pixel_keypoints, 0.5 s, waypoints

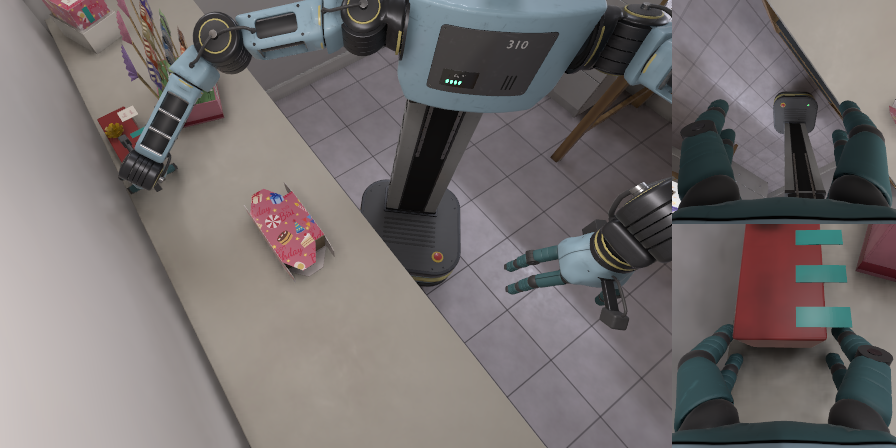R -489 -136 964, -39 -11 91, 79 -54 27, 99, tips 19 -57 131, 19 58 131, -19 58 131, -19 -57 131. L 343 91 570, 2 43 90, -99 -11 8, 112, tips 19 66 131, 19 -66 131, -19 -66 131, -19 66 131. Base. Camera 1680, -2 -43 -90

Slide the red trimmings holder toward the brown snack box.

R310420500298435504330409496t500506500i500483500m500478500r500521500 L767545500 B500500500
